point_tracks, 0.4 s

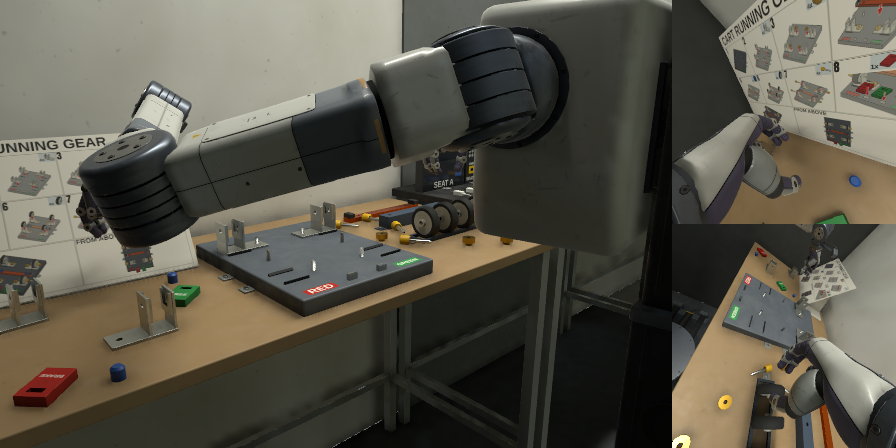R 242 -125 1130, 2 97 26, -94 10 -31, 38, tips 15 21 124, 24 74 125, 6 74 125, -10 40 66, -22 39 59. L -369 7 882, 2 97 26, 100 0 -10, 56, tips 15 -11 124, 23 -82 125, 6 -82 126, -10 -40 66, -21 -39 60. Base. Camera 1164, -2 -97 -25
0: (448.1, 109.8, 1.098)
1: (457.7, 165.0, 1.139)
2: (434.3, 166.9, 1.121)
3: (0.015, 0.021, 0.124)
4: (0.024, 0.074, 0.125)
5: (0.006, 0.074, 0.125)
6: (-0.010, 0.040, 0.066)
7: (-0.022, 0.039, 0.059)
10: (108.8, 156.9, 0.851)
11: (139.9, 227.2, 0.879)
12: (97.4, 227.1, 0.886)
13: (0.015, -0.011, 0.124)
14: (0.023, -0.082, 0.125)
15: (0.006, -0.082, 0.126)
16: (-0.010, -0.040, 0.066)
17: (-0.021, -0.039, 0.060)
base: (0.000, 0.000, 0.000)

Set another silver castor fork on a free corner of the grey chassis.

0: (448.1, 109.7, 1.098)
1: (458.4, 164.9, 1.139)
2: (433.5, 166.9, 1.120)
3: (0.015, 0.019, 0.124)
4: (0.024, 0.075, 0.125)
5: (0.007, 0.075, 0.125)
7: (-0.021, 0.039, 0.059)
10: (42.7, 175.6, 0.792)
11: (81.6, 246.8, 0.838)
12: (27.6, 254.2, 0.806)
15: (0.006, -0.083, 0.126)
16: (-0.010, -0.040, 0.065)
17: (-0.021, -0.039, 0.059)
